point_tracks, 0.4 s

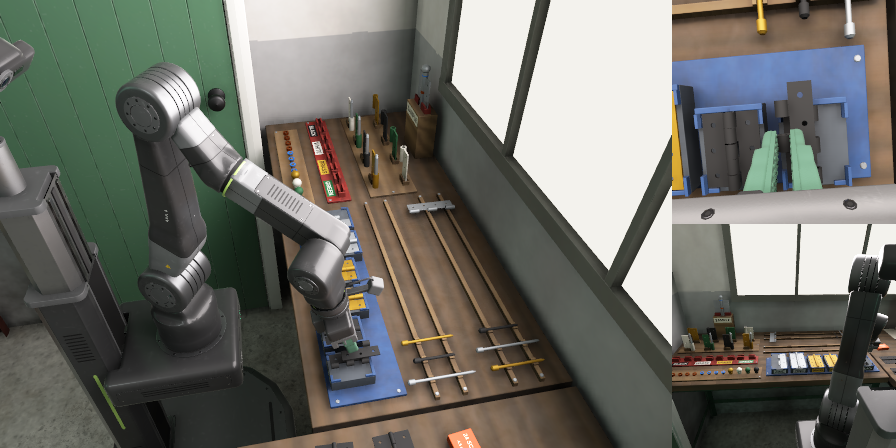R 29 232 1001, 29 70 66, 18 63 -75, 10. Base. Camera 881, -2 -77 -64
0: (331.9, 305.3, 0.922)
1: (348.0, 335.3, 1.012)
2: (351.2, 347.8, 0.989)
base: (0.000, 0.000, 0.000)

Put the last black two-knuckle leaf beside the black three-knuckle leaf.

0: (321.1, 320.0, 0.896)
1: (340.0, 351.6, 0.982)
2: (342.0, 360.2, 0.967)
